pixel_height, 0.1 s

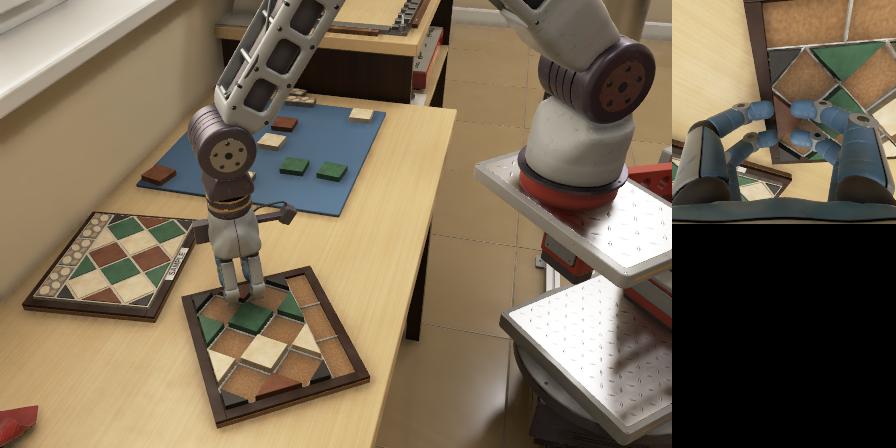R -145 650 729, 0 100 1, 31 0 -95, 16, tips 18 -17 130, 18 15 131, -18 14 131, -18 -15 131. Base. Camera 670, 0 59 81, 100 0 0

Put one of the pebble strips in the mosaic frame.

R240275038500502500509t500495500i500506500m500507500r500494500 B500500500
